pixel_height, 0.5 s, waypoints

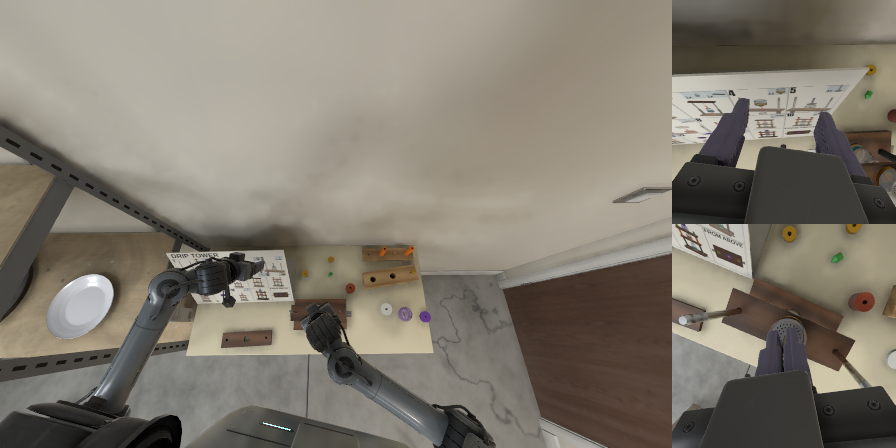R -67 796 40, -18 94 28, 83 0 55, 7. L -289 744 189, 8 91 41, 98 0 -19, 69. Base. Head 11 66. Camera 1038, 0 91 41, 100 0 0

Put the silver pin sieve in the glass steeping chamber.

R315310238500500500493 B500500500 E499500
